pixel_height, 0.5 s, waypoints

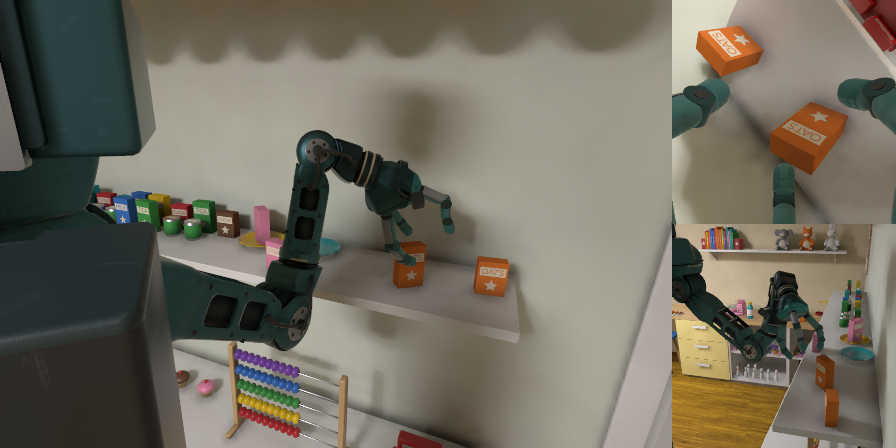R 158 227 626, 55 81 19, -83 51 24, 84, tips 0 -51 153, 43 25 153, -44 25 153. Camera 353, 1 31 95, 100 -2 0

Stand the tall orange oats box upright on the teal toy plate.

R408241105500505500501t500500500i501500500m500500500
